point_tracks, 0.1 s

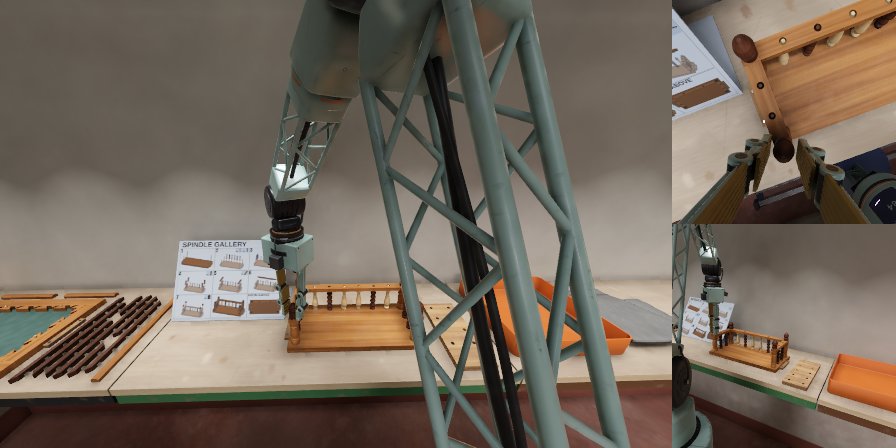R -131 258 685, 0 94 34, 89 16 -43, 40. Base. Head -21 20. Camera 1482, 0 -94 -34
0: (289.4, 273.6, 0.644)
1: (284.3, 304.4, 0.698)
2: (300.1, 310.7, 0.672)
base: (0.000, 0.000, 0.000)
head: (-0.366, 0.349)

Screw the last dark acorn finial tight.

0: (289.4, 273.6, 0.644)
1: (282.6, 306.6, 0.689)
2: (301.7, 308.2, 0.682)
